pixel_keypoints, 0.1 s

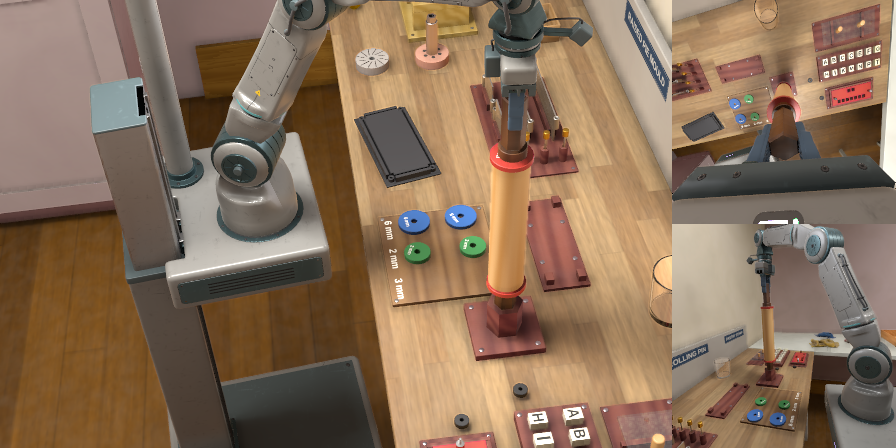R 262 -163 1599, 8 71 70, -6 70 -71, 31. Base. Camera 1520, -8 -71 -70

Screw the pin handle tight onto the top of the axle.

R679234500674313504676356496 B500500500
